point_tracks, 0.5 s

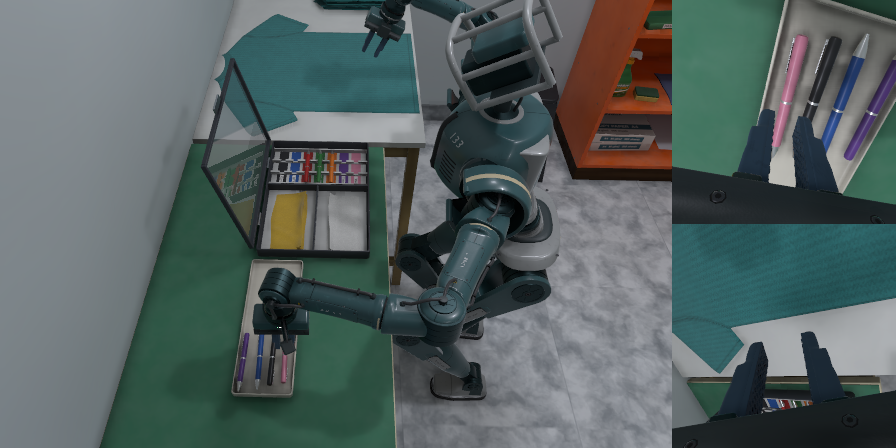R 107 -530 1724, -38 56 73, 92 34 21, 30. L -111 255 1216, -1 65 76, -100 -1 -1, 17. Base. Camera 1148, 0 -66 -75
0: (387.8, 16.2, 1.636)
1: (362.7, 45.6, 1.718)
2: (377.4, 52.3, 1.729)
10: (280.0, 312.0, 1.125)
11: (274.7, 341.5, 1.216)
12: (292.1, 341.6, 1.216)
base: (0.000, 0.000, 0.000)

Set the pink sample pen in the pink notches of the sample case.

0: (387.8, 16.2, 1.636)
1: (362.7, 45.7, 1.718)
2: (377.4, 52.3, 1.729)
10: (279.9, 314.9, 1.139)
11: (274.7, 344.1, 1.230)
12: (291.9, 344.3, 1.230)
